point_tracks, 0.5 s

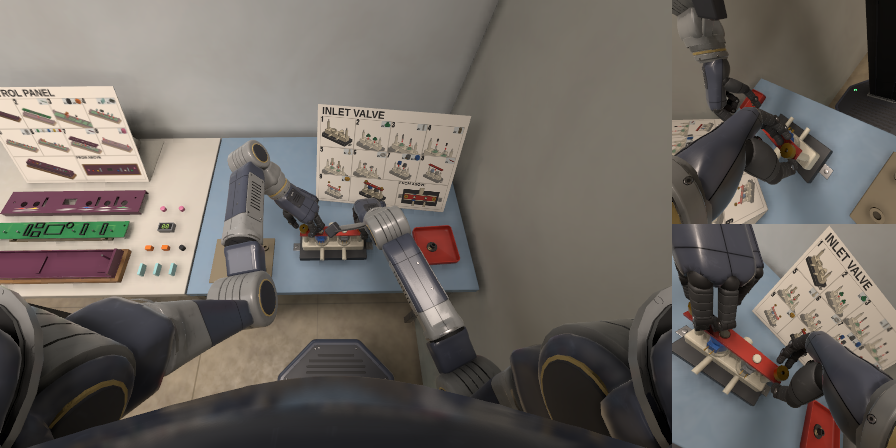R 69 10 776, 0 49 87, -12 -87 48, 31, tips 14 24 124, 24 70 126, 6 70 125, -10 41 61, -22 40 54. L -86 11 773, 1 47 88, -92 -34 19, 31, tips 15 -23 124, 24 -70 126, 6 -69 125, -10 -40 61, -22 -40 54. Base. Head 0 62. Camera 818, 0 -47 -88
0: (364.4, 202.4, 0.671)
1: (362.1, 235.3, 0.763)
2: (359.0, 218.7, 0.788)
3: (0.014, 0.024, 0.124)
4: (0.024, 0.070, 0.126)
5: (0.006, 0.070, 0.125)
6: (-0.010, 0.041, 0.061)
7: (-0.022, 0.040, 0.054)
10: (297.6, 203.3, 0.667)
11: (294.5, 223.8, 0.778)
12: (311.7, 230.3, 0.768)
13: (0.015, -0.023, 0.124)
14: (0.024, -0.070, 0.126)
15: (0.006, -0.069, 0.125)
16: (-0.010, -0.040, 0.061)
17: (-0.022, -0.040, 0.054)
base: (0.000, 0.000, 0.000)
head: (0.000, 1.081)

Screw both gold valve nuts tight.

0: (364.9, 202.5, 0.669)
1: (369.0, 230.9, 0.769)
2: (352.6, 221.7, 0.782)
3: (0.015, 0.024, 0.124)
5: (0.006, 0.070, 0.126)
6: (-0.010, 0.040, 0.066)
7: (-0.022, 0.040, 0.059)
10: (297.9, 203.6, 0.668)
11: (294.3, 231.2, 0.769)
12: (311.5, 223.5, 0.780)
13: (0.015, -0.024, 0.124)
15: (0.007, -0.070, 0.125)
16: (-0.010, -0.040, 0.065)
17: (-0.021, -0.040, 0.058)
head: (-0.003, 1.080)
